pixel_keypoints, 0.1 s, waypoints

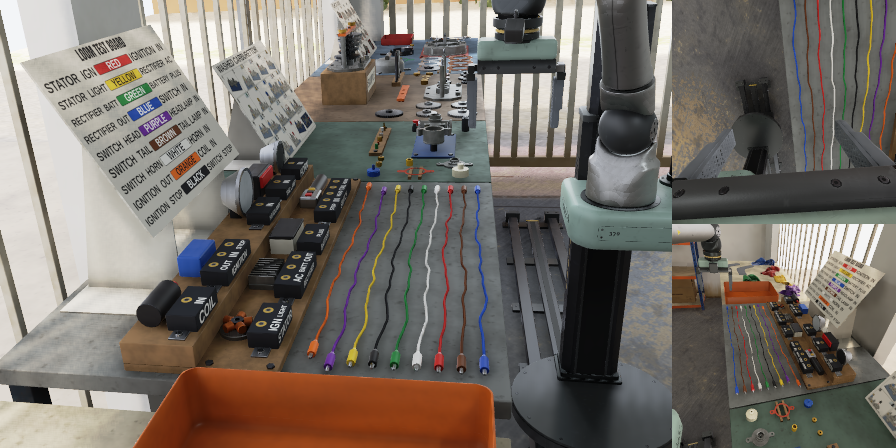R 271 -160 1042, 5 92 38, -98 -3 20, 110. Base. Camera 527, -5 -92 -39

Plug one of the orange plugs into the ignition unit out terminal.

R678224500719343500632344500 B532500446
